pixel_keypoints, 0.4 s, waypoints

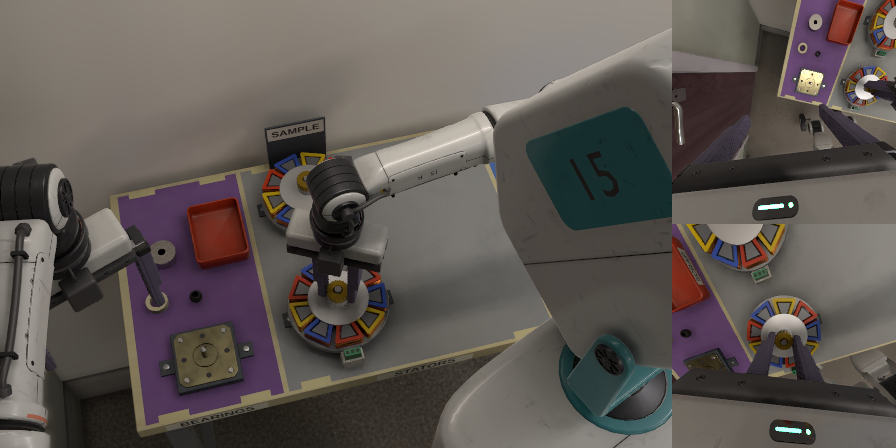R 3 97 1209, 1 53 84, 97 21 -14, 33. L -270 116 941, 1 53 85, 82 -49 30, 128. Camera 1140, -1 -53 -85

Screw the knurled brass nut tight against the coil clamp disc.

R500534500486588501516604499 L237574500323600500208701500
